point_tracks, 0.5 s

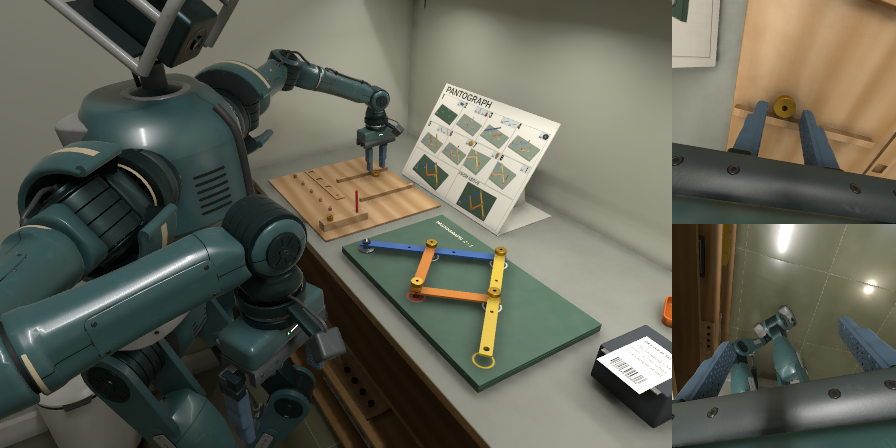R -60 188 554, 2 85 52, -58 44 -69, 110. L 123 -181 1513, 3 86 51, -86 29 -42, 35. Base. Camera 676, -3 -86 -52
0: (272.0, 308.7, 0.491)
1: (316.6, 354.3, 0.598)
2: (240.7, 432.3, 0.509)
10: (375.2, 126.8, 1.452)
11: (367.5, 166.3, 1.502)
12: (382.2, 162.1, 1.525)
base: (0.000, 0.000, 0.000)

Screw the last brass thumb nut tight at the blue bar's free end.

0: (272.1, 308.6, 0.491)
1: (316.6, 354.3, 0.598)
2: (240.8, 432.2, 0.509)
10: (375.1, 134.5, 1.463)
11: (367.5, 173.4, 1.513)
12: (382.0, 169.1, 1.536)
